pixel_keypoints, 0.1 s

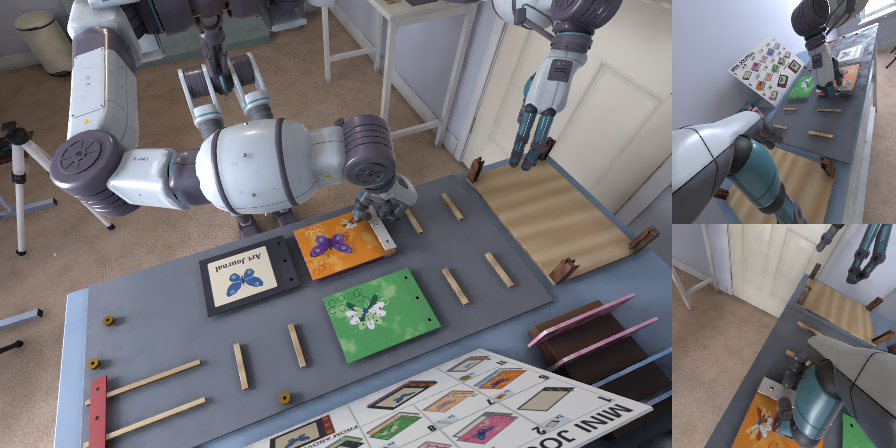R 83 -9 780, -29 58 76, 91 -7 40, 8, tips 24 36 134, 28 73 135, 8 56 78. L 390 -181 760, 3 60 80, 34 -76 56, 119, tips 22 14 152, 30 -130 154, 6 -130 154. Base. Camera 1449, -3 -60 -80

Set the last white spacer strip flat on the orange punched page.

R560438501533493503541493499t501506497i500496499m500500500
